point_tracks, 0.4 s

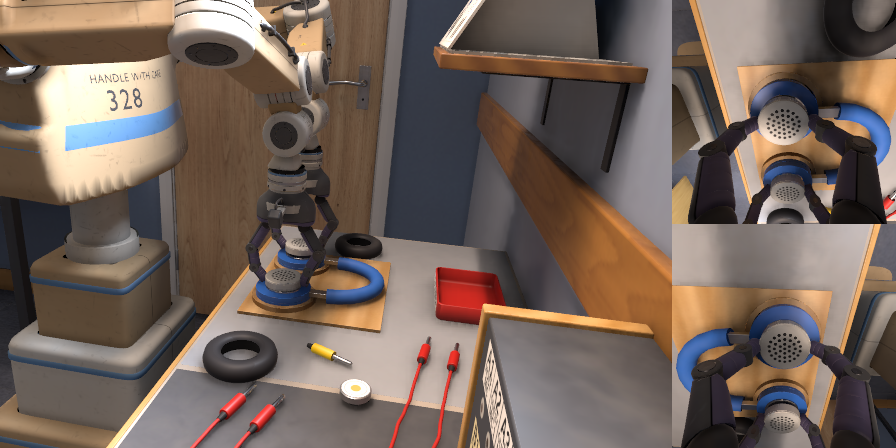R -84 84 868, -6 94 34, -98 -11 14, 52, tips 0 -34 145, 0 35 146. L -64 36 993, -6 94 34, 98 11 -13, 52, tips 0 34 145, 0 -34 146. Base. Camera 419, 6 -94 -34
0: (285.4, 204.7, 0.827)
1: (304.8, 277.5, 0.863)
2: (261.9, 272.0, 0.873)
3: (0.000, -0.034, 0.145)
4: (0.000, 0.035, 0.146)
10: (303.7, 180.0, 0.953)
11: (319.8, 244.5, 0.988)
12: (282.1, 239.9, 0.998)
13: (0.000, 0.034, 0.145)
14: (0.000, -0.034, 0.146)
base: (0.000, 0.000, 0.000)

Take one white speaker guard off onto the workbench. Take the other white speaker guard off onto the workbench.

0: (285.1, 195.4, 0.820)
1: (300.2, 268.7, 0.857)
2: (265.8, 264.3, 0.864)
3: (0.000, 0.002, 0.132)
4: (0.000, -0.015, 0.122)
10: (304.1, 173.3, 0.951)
11: (316.3, 237.7, 0.988)
12: (286.2, 234.0, 0.995)
13: (0.000, -0.002, 0.132)
14: (0.000, 0.016, 0.123)
